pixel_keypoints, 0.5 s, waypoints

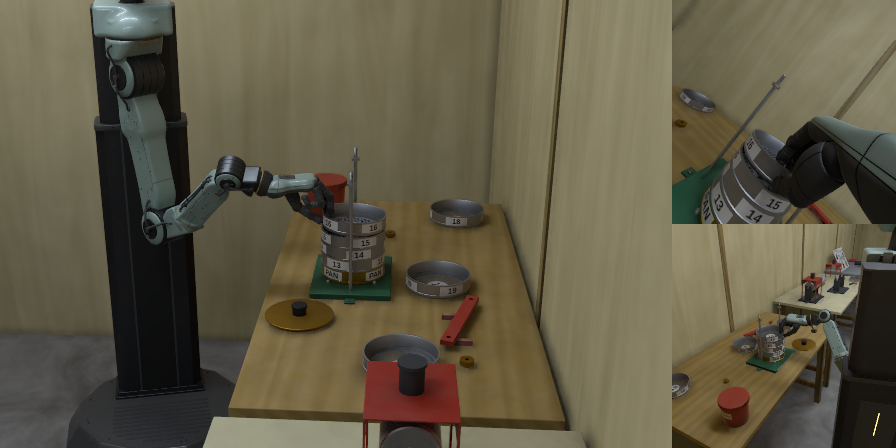R -36 -22 2351, 54 77 33, 83 -54 -10, 4, tips 20 44 148, 31 67 149, 8 66 150, -13 51 67. Base. Camera 985, 0 -94 -35

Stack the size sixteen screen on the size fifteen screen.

R455439502481494502486489502t502515495i498493497m499492496r500500500 B500500500
